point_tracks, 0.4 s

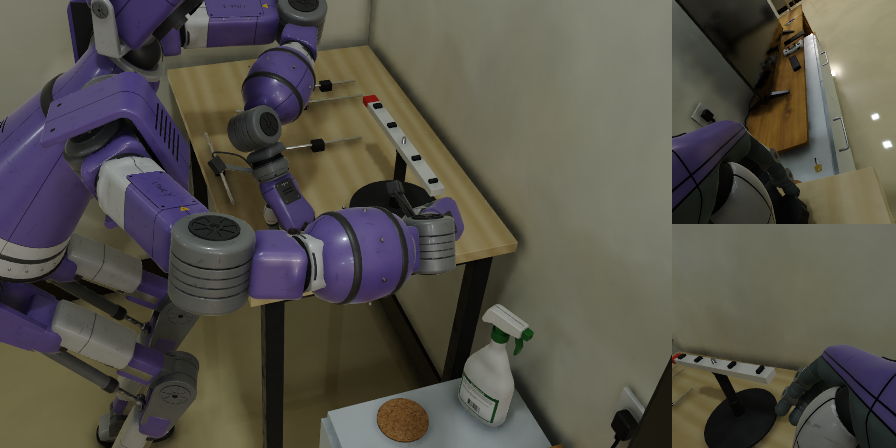R 112 -4 1260, -45 10 89, 82 -33 46, 39, tips 15 20 125, 21 74 126, 4 74 125, -12 75 122. L -87 49 1412, -5 76 65, -67 -51 55, 23, tips 14 -27 125, 25 -64 126, 6 -66 125, -10 -40 62. Base. Camera 997, 5 -76 -65
0: (452.0, 211.7, 1.153)
1: (392.2, 226.7, 1.246)
2: (422.1, 214.0, 1.273)
3: (0.015, 0.020, 0.125)
4: (0.021, 0.074, 0.126)
5: (0.004, 0.074, 0.125)
6: (-0.012, 0.075, 0.122)
10: (285.7, 197.4, 1.335)
11: (277.3, 244.7, 1.424)
12: (293.0, 257.8, 1.400)
13: (0.014, -0.027, 0.125)
14: (0.025, -0.064, 0.126)
15: (0.006, -0.066, 0.125)
16: (-0.010, -0.040, 0.062)
base: (0.000, 0.000, 0.000)

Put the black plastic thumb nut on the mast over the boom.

0: (452.0, 211.7, 1.153)
1: (392.1, 226.7, 1.246)
2: (422.1, 213.9, 1.273)
6: (-0.012, 0.074, 0.122)
10: (297.6, 145.6, 1.313)
11: (290.2, 199.5, 1.397)
12: (302.0, 207.0, 1.383)
13: (0.017, -0.048, 0.118)
14: (0.022, -0.050, 0.121)
15: (0.006, -0.056, 0.121)
16: (-0.010, -0.041, 0.058)
